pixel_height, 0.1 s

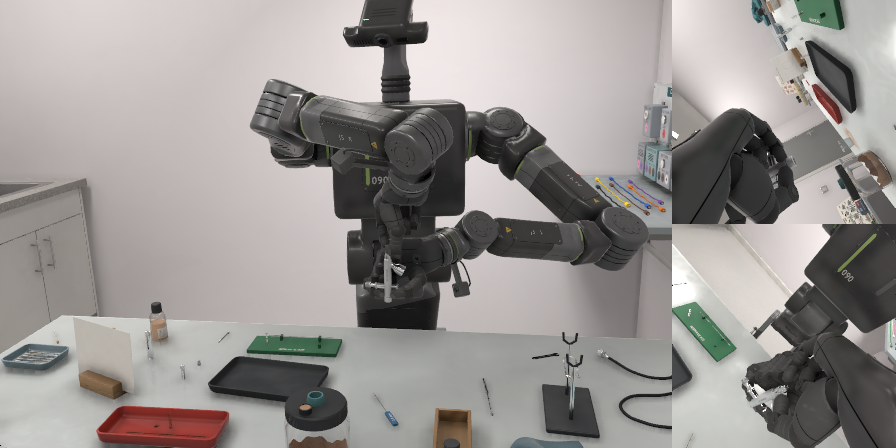R 72 284 935, -3 100 5, -14 -5 99, 7, tips 18 31 106, 18 63 108, 6 44 74, -10 40 66, -21 39 60. L 63 351 925, -37 22 -90, 92 0 -38, 0, tips 18 -35 106, 19 -55 108, 7 -45 62, -11 -43 55, -23 -42 51. Base. Camera 502, -1 24 97, 100 4 0

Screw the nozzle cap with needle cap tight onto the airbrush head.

R388253217500500500498t500503500i500497500m499500500r500500500l500500499 L384294151t501480488i505520482m500500499r500500500l501500499 B500500500
